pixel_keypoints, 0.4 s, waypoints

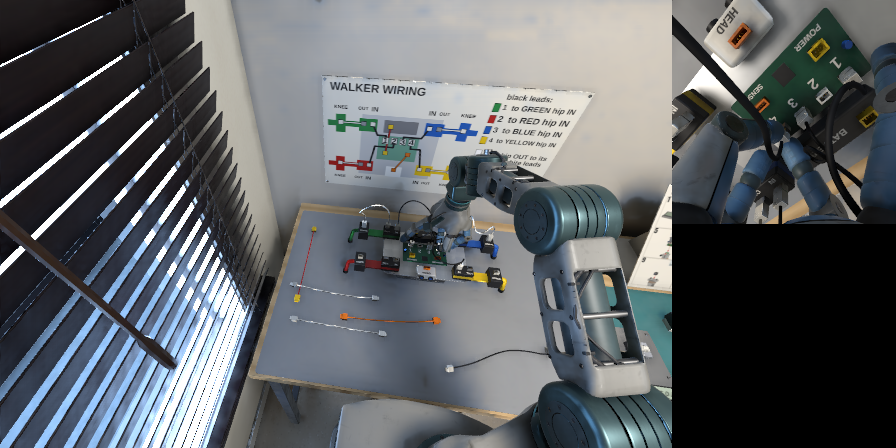R 300 54 902, 0 66 75, 14 -74 66, 2, tips 0 -13 157, 104 0 152, 0 8 155, -31 0 158. Base. Camera 808, 0 -66 -75

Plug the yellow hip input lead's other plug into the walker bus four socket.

R613488509602532511601527505t500522487i500500500m500470477r500500500 B500500500
